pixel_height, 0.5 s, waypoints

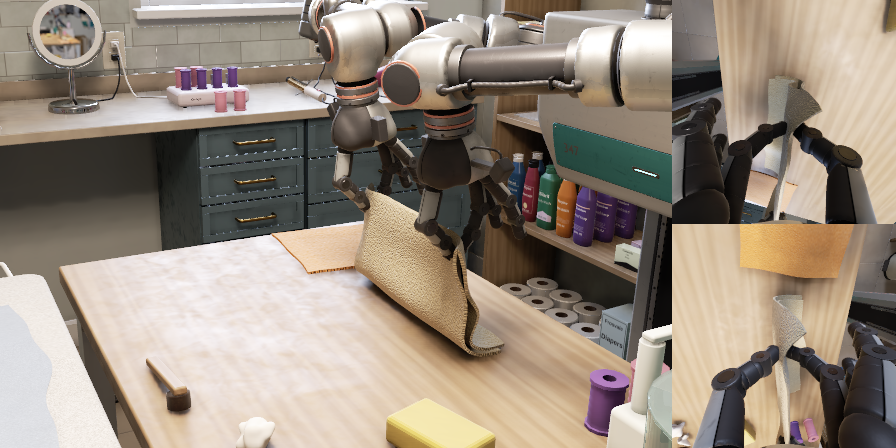R 55 356 1177, 15 99 8, 85 -17 49, 2, tips 0 -12 144, 23 78 145, 0 7 146, -23 78 145. L 159 357 993, 15 99 9, -86 17 -49, 2, tips 0 18 144, 23 -77 145, 0 -2 145, -23 -77 145. Base. Camera 506, 0 32 95, 100 -1 0

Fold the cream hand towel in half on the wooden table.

R330245086507500488498t500527485i500500500m500461471r500500500 L414298086506500487498t500472486i500500500m500538471r500500500 B500500500
